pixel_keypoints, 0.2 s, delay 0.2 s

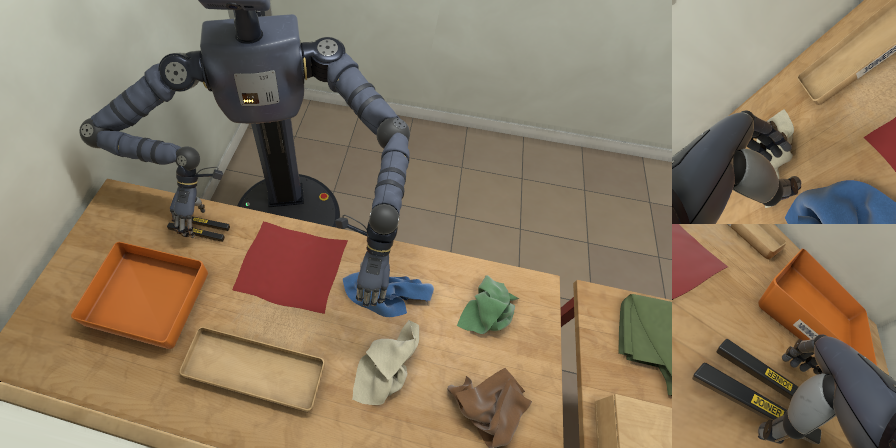R -461 -7 1399, 1 53 85, -24 82 -52, 84, tips 15 -3 124, 21 96 125, 4 96 125, -12 97 122, -28 96 107. L 79 175 1134, 2 53 85, 25 -82 51, 33, tips 15 -23 125, 21 -71 126, 4 -71 126, -12 -71 121, -28 -74 109. Base. Camera 1219, -1 -53 -85

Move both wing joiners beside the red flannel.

R353470520370484516358518521t500500500i500500500m500500500r500500500l500501499 L530566500530583500526609500t500500500i500500500m500500500r500500500l500500500
